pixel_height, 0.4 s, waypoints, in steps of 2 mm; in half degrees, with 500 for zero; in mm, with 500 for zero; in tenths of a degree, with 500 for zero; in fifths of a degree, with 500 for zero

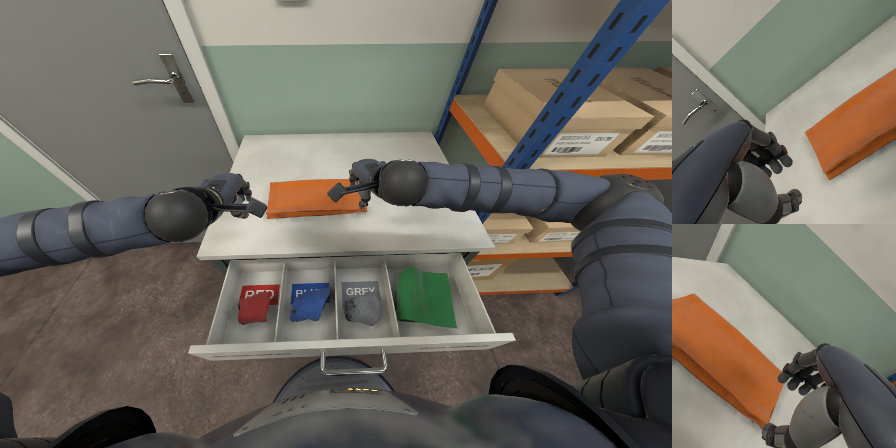R 57 400 412, -5 97 25, -22 -26 94, 49, tips 15 15 125, 21 79 126, 4 78 126, -13 79 122, -28 82 110. L -216 394 364, -2 95 31, 6 31 -95, 27, tips 15 -26 124, 21 -67 125, 4 -68 125, -12 -68 122, -28 -69 109. Base. Head -5 52. Camera 1309, 0 79 62, 100 0 0

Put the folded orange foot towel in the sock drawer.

R343184454491445496531t500485500i500514499m500516500r500516500l500514497 L244204458500500500501t500500500i500500500m501500500r500501500 B500500500 E500500
